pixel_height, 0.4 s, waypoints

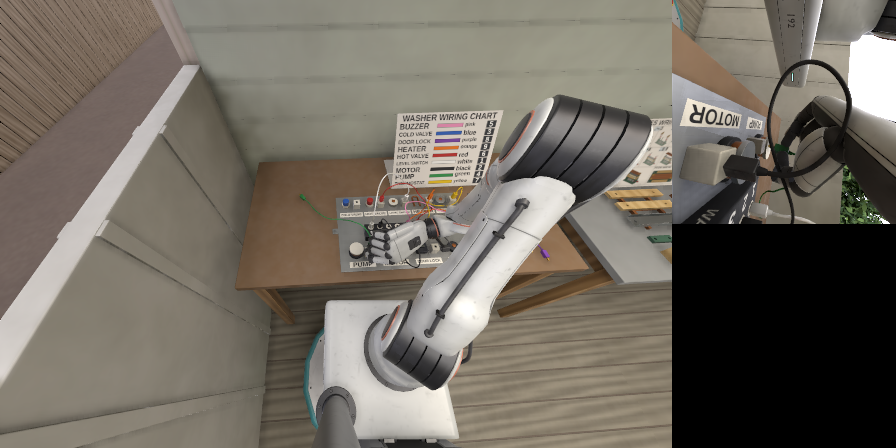R 109 678 368, -72 54 44, -58 -12 -81, 1, tips 25 50 154, 26 79 157, 9 64 88, -14 62 78, -32 60 71. Base. Head 0 56. Camera 751, 0 83 55, 100 0 0

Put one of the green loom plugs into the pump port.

R367243072506500496499t502513494i503487493m500500500r500501500l500500499 B500500500 E502500
